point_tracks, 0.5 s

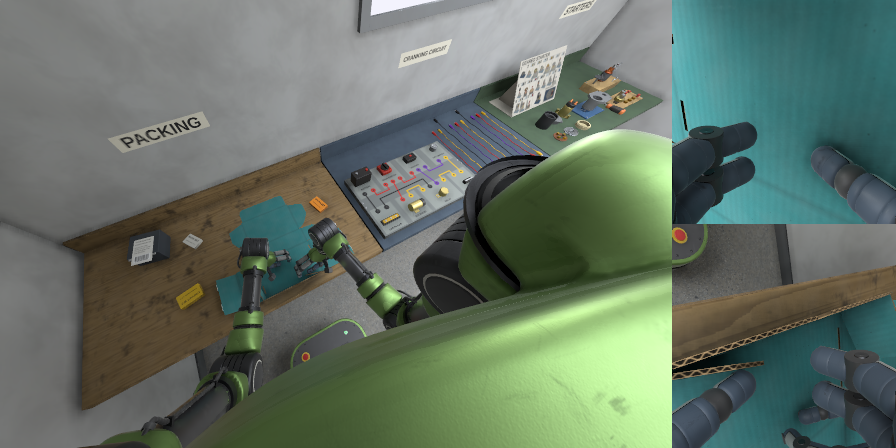R -120 181 858, -57 67 47, -67 -6 -74, 33, tips 0 -26 146, 12 24 146, -12 24 147. L -223 155 935, 40 16 90, -79 56 25, 32, tips 0 25 146, 12 -24 147, -12 -24 147. Base. Camera 920, 0 -50 -87
0: (320.8, 251.1, 0.801)
1: (309.0, 269.5, 0.877)
2: (298.3, 270.8, 0.839)
3: (0.000, -0.026, 0.146)
4: (0.012, 0.024, 0.146)
5: (-0.012, 0.024, 0.147)
10: (261.6, 259.8, 0.827)
11: (276.9, 263.3, 0.942)
12: (286.1, 256.9, 0.929)
13: (0.000, 0.025, 0.146)
14: (0.012, -0.024, 0.147)
15: (-0.012, -0.024, 0.147)
base: (0.000, 0.000, 0.000)

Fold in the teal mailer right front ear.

0: (324.6, 242.5, 0.801)
1: (312.9, 259.9, 0.884)
2: (302.3, 261.6, 0.845)
4: (0.012, 0.025, 0.147)
10: (262.0, 260.9, 0.833)
11: (275.6, 265.5, 0.951)
12: (288.2, 256.7, 0.933)
13: (0.000, 0.044, 0.148)
